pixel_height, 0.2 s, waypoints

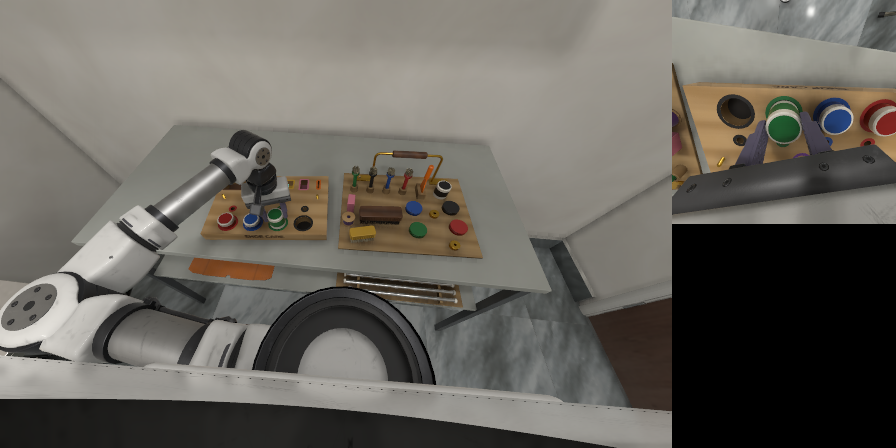R -175 520 382, 0 100 -1, -97 0 -25, 45. Base. Head 4 56. Camera 597, 0 83 56, 100 0 0

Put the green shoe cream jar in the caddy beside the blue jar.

R275217066500500500496 B500500500 E498499
